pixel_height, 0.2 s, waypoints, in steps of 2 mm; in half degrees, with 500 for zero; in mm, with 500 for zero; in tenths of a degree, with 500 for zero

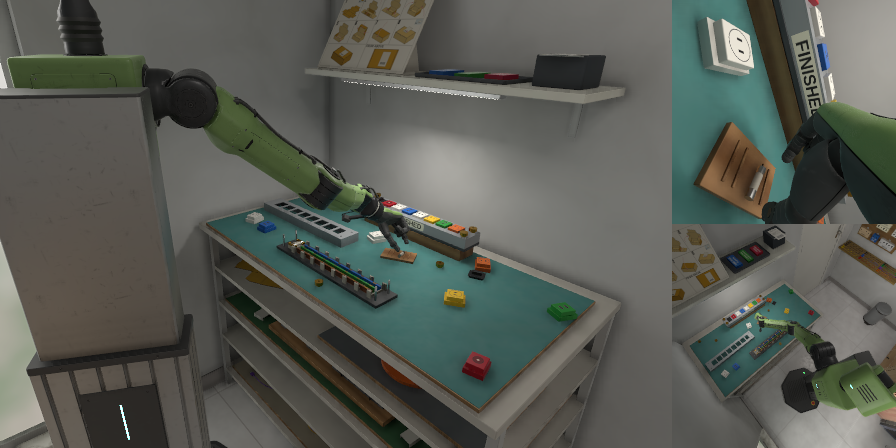R 218 603 1239, 50 80 -33, 56 0 83, 30, tips 15 15 124, 15 78 125, 7 43 74, -10 40 66. Base. Camera 1483, 1 40 92, 100 -1 0

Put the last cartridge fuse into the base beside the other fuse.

R400248432500502500499t500500500m500500500r500500500 B500500500
